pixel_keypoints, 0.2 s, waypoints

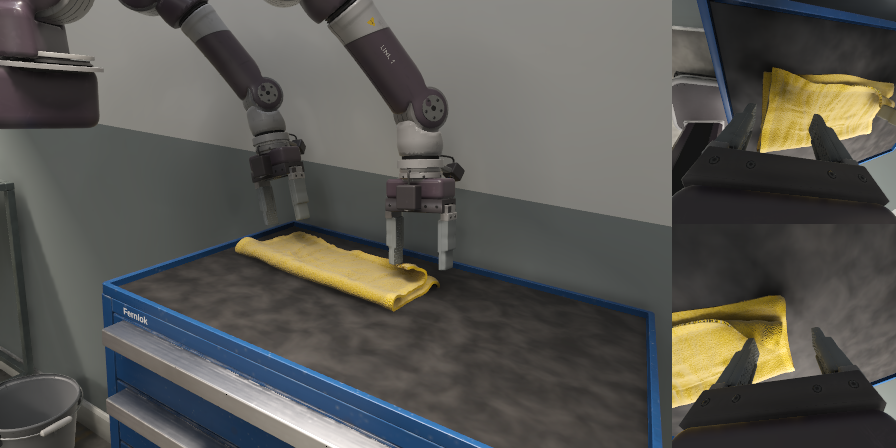R 130 53 752, 2 99 10, 79 5 -61, 75. L -94 -15 917, 19 98 4, 75 -12 -65, 75. Camera 307, 8 -96 -28

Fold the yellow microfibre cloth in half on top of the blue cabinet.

R586397490556511493617517486 L436362492468449489431462495
